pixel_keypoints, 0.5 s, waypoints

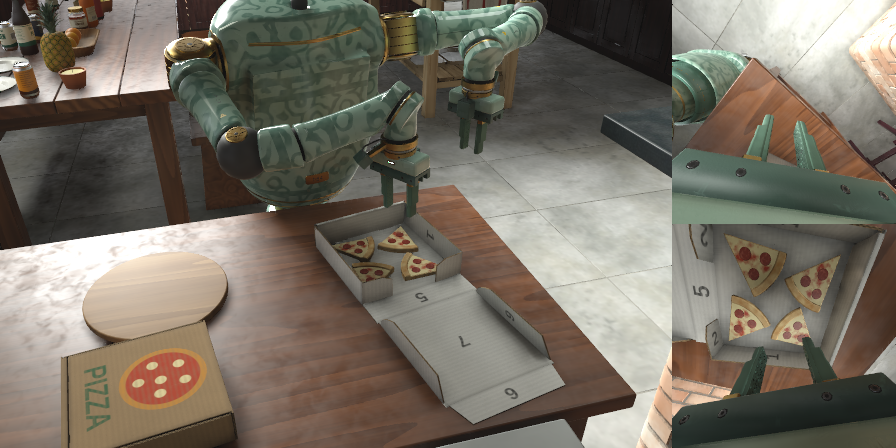R 126 -37 1202, 6 82 56, -72 -35 60, 47. L 299 -174 1340, 2 85 53, 69 37 -62, 28. Base. Camera 718, -3 -85 -53

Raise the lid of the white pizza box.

R548406468557488484551480463 L622312489626395490608386490 B500500501
